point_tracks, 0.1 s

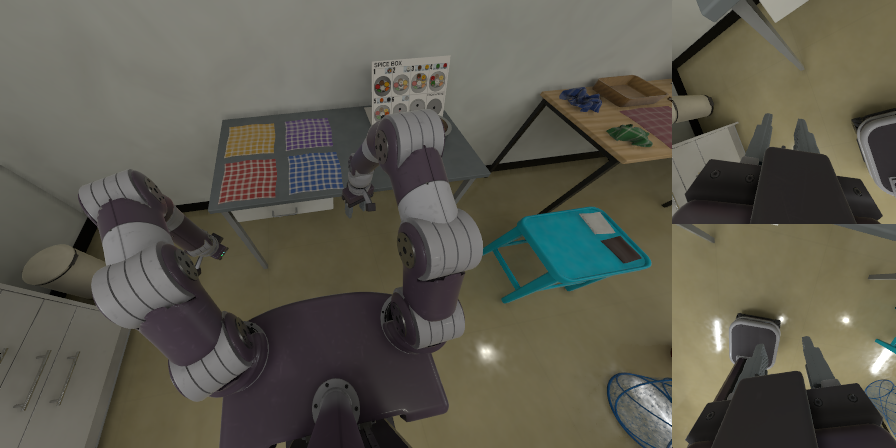R 71 -50 813, 0 52 85, 85 -44 27, 50. L -445 97 845, -24 20 95, 86 49 11, 33. Base. Head -10 58. Camera 1587, 0 -53 -85
0: (357.6, 187.5, 0.711)
1: (346.5, 213.3, 0.804)
2: (362.5, 205.1, 0.823)
10: (207.4, 245.4, 0.731)
11: (223.5, 252.0, 0.848)
12: (210.6, 245.3, 0.842)
base: (0.000, 0.000, 0.000)
head: (-0.173, 1.012)

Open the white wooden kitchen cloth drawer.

0: (357.5, 187.5, 0.711)
1: (346.5, 213.4, 0.804)
2: (362.5, 205.2, 0.823)
10: (217.8, 245.2, 0.756)
11: (231.3, 249.2, 0.875)
12: (219.7, 241.3, 0.868)
